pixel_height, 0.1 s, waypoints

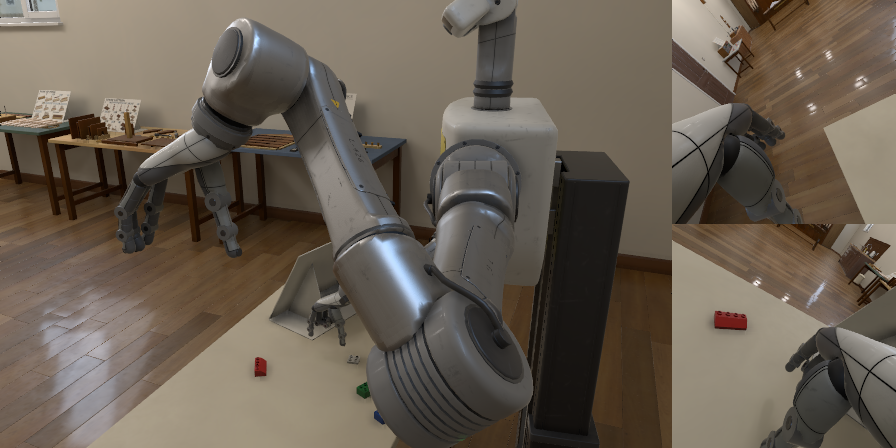R -44 842 1378, -4 100 -8, -83 1 56, 59, tips 10 -1 134, 16 102 136, 7 47 80, -11 43 71. L -182 250 631, 0 100 0, 97 0 -24, 104, tips 9 10 133, 25 -112 135, 6 -113 135, -11 -113 131. Base. Camera 917, -1 34 94, 100 2 0

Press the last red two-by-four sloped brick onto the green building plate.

R305339075497533504499t500501500i500500500m500500500r500500500 L187240666500500500500 B499500500
